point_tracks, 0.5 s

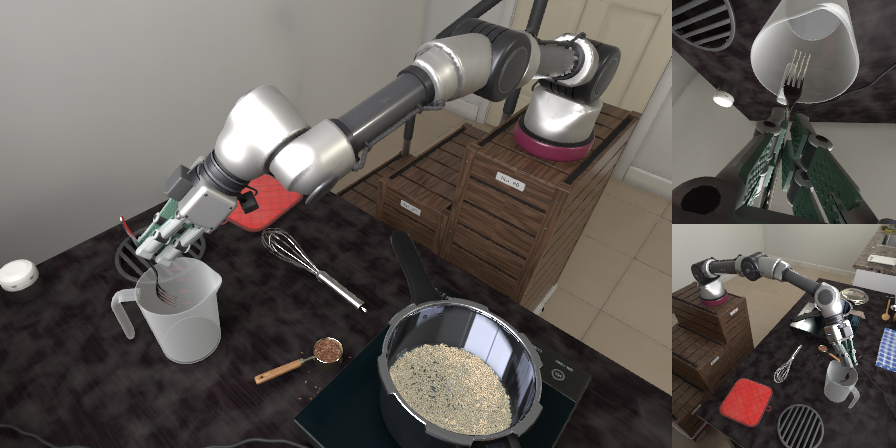R -255 33 670, -69 64 35, 24 66 -72, 8. Camera 704, 2 -75 -66
0: (207.5, 191.0, 0.628)
1: (158.3, 239.2, 0.680)
2: (157.8, 252.8, 0.660)

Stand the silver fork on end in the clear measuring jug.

0: (210.9, 226.4, 0.671)
1: (164.0, 271.1, 0.719)
2: (163.8, 281.0, 0.705)
